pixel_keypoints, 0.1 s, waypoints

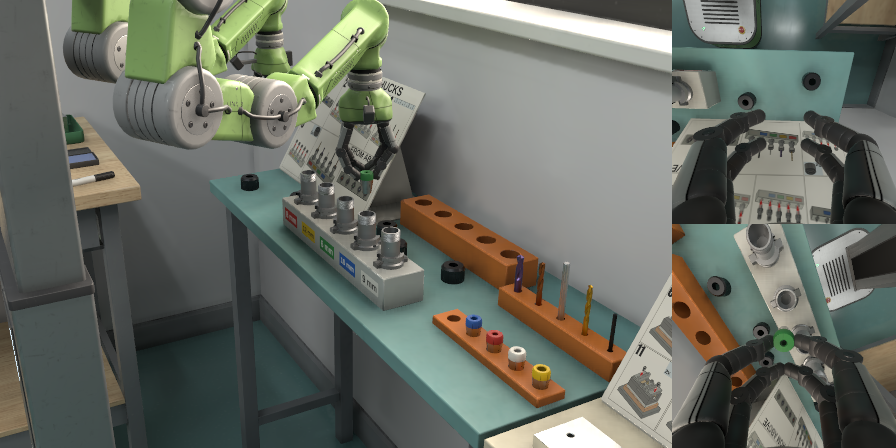R 53 -98 1432, 2 92 39, -100 5 -6, 17, tips 18 -16 146, 18 17 146, -18 5 145, -18 -5 145. L -138 -242 1765, 2 92 39, -45 -34 82, 42, tips 18 29 146, 18 -29 147, -18 -29 146, -18 29 146. Base. Camera 655, -1 -92 -39

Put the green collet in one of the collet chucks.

R507326526514421525501421526t500514494i500480492m500483491r500517491 L434254500432331502443341499t500500500i500500500m500501500r500500500 B500500500
